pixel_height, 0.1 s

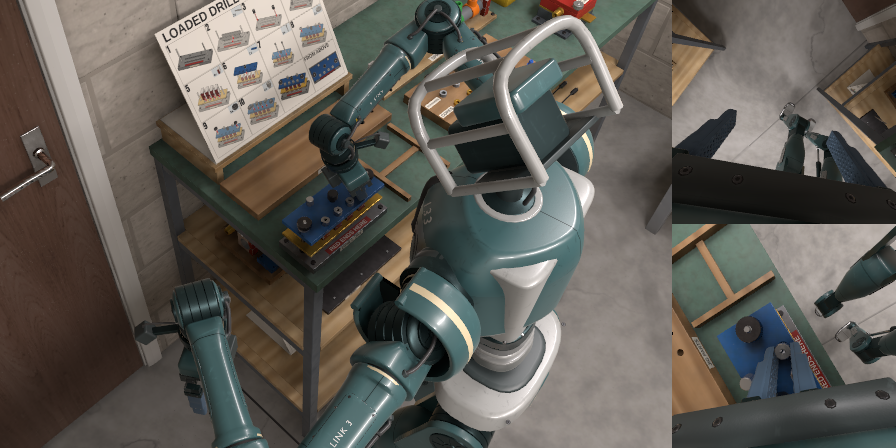R 94 1177 998, 31 93 17, 47 0 -88, 17. L -154 1101 544, 0 100 0, 19 0 98, 110. Base. Camera 1286, 3 79 61, 100 -4 0

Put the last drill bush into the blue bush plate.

R357190106499500500492 L210372186 B500500500
